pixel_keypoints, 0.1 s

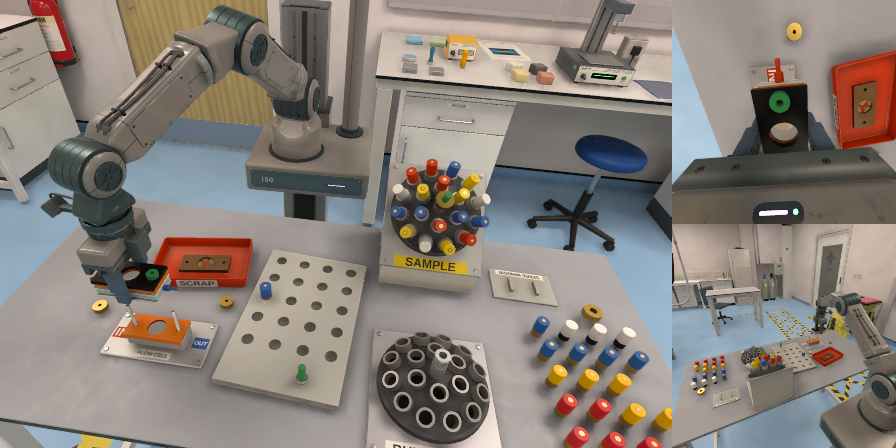R -340 99 676, -5 77 64, 12 -63 77, 52. Camera 653, 5 -77 -63

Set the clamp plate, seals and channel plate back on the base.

R289523481299625487318582479
